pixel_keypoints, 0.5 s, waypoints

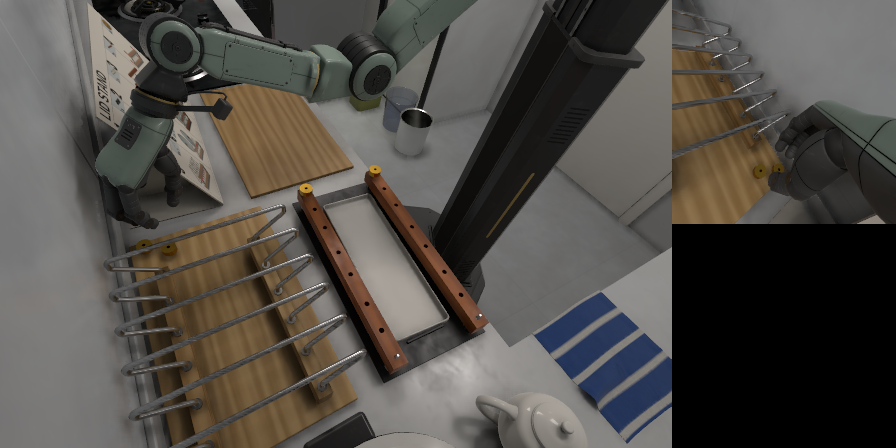R -303 -27 608, -8 60 79, -56 63 -54, 32, tips 19 30 149, 31 82 150, 8 82 149, -13 49 80. Base. Camera 620, 9 -61 -79

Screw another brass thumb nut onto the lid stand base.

R311463621343510602319541600t500500500i500500500m500500500r500501500 B500500500
